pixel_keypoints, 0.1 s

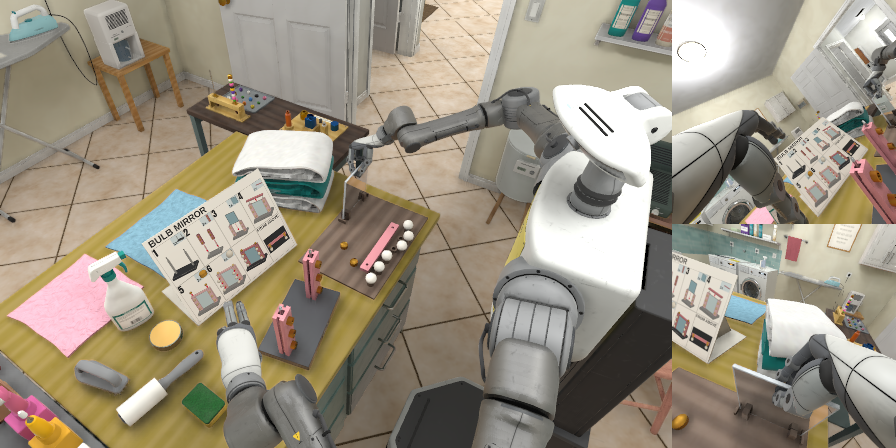R 68 -174 1466, -18 87 46, -85 -38 37, 1, tips 17 39 134, 26 56 135, 7 57 135, -11 43 67. L -186 226 875, -23 10 97, 28 96 -3, 104, tips 9 10 133, 26 -112 135, 6 -113 135, -11 -43 71. Base. Camera 1120, -1 -69 -72

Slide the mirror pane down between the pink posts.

R528357480521410482518408479t501513495i498493497m500495497r500500498 L409683499t500500500m500500500r500500500 B500500500
